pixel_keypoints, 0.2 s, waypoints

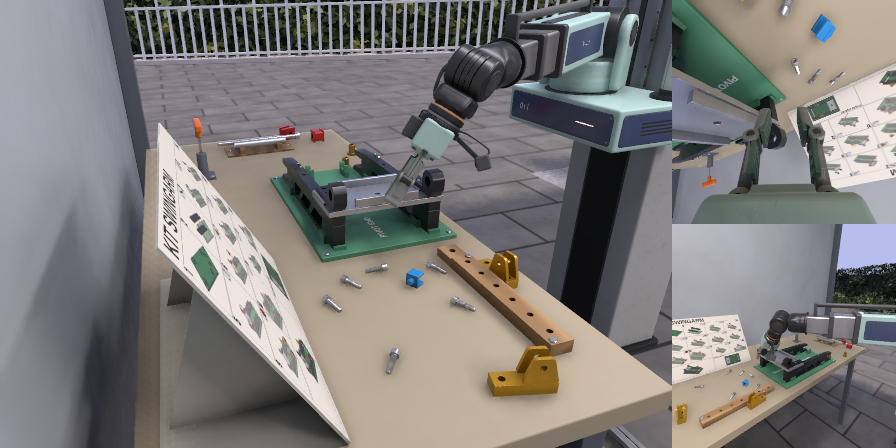R 100 -50 843, -51 82 25, -12 22 -97, 34. Base. Camera 1237, -3 -90 -43

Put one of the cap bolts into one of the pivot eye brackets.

R602387495554467491559479491 B500500500
